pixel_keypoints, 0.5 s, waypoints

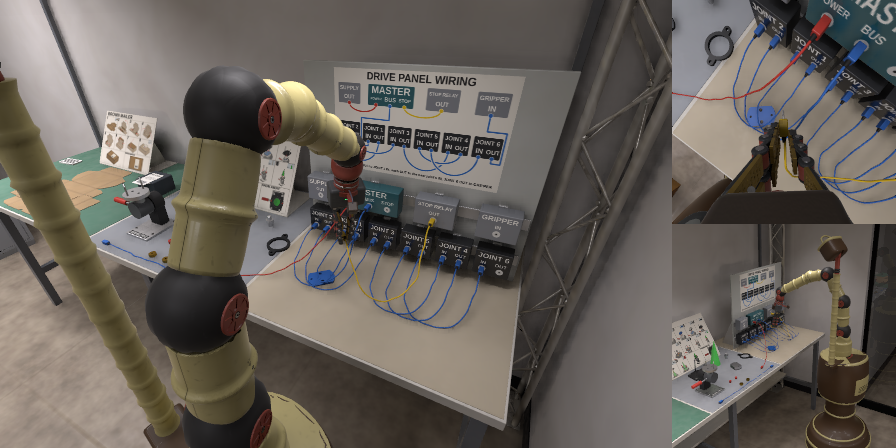R 23 29 986, -1 73 69, 98 -13 16, 13. Base. Camera 736, -3 -84 -54

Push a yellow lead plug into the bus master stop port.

R530437510529487514535488503 B500500500
